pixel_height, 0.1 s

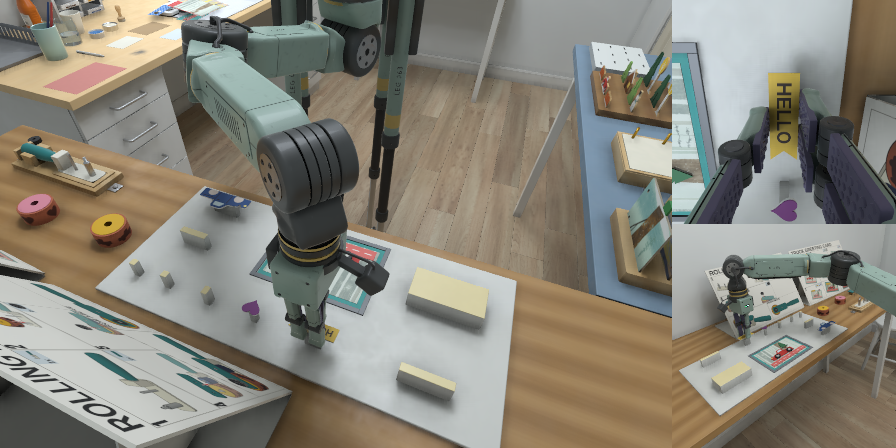R -23 442 274, 0 100 -1, -39 -1 -92, 20. Base. Camera 496, 1 69 72, 100 -2 0

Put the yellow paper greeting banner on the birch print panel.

R315305074492500500496
